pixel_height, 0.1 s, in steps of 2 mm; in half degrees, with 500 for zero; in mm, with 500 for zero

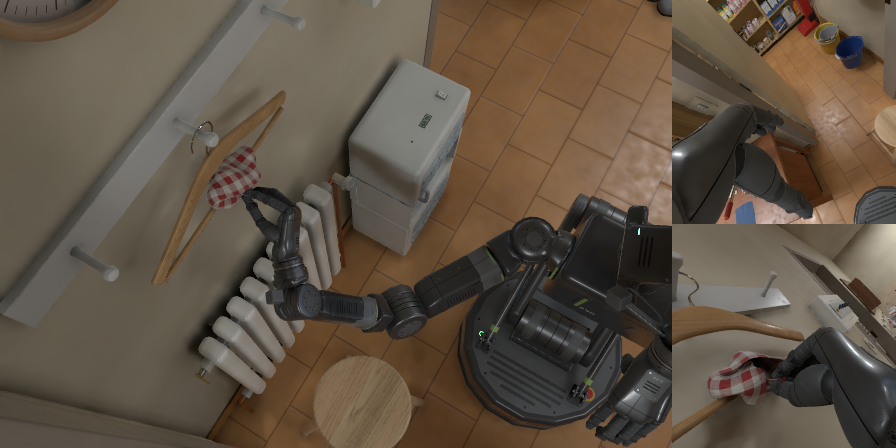R -212 1131 496, -75 -14 65, 63 -48 62, 0, tips 15 39 125, 21 52 126, 4 48 126, -12 47 121, -28 49 109. L 377 1054 121, 5 100 8, 52 -9 85, 96, tips 15 12 123, 21 -106 124, 4 -106 125, -13 -107 122, -28 -104 102. Camera 2447, -4 93 36, 100 5 0

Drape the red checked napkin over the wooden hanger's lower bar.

R252195660502500497501t500508498i500496499m500498499r500500500l500500500 L611392696
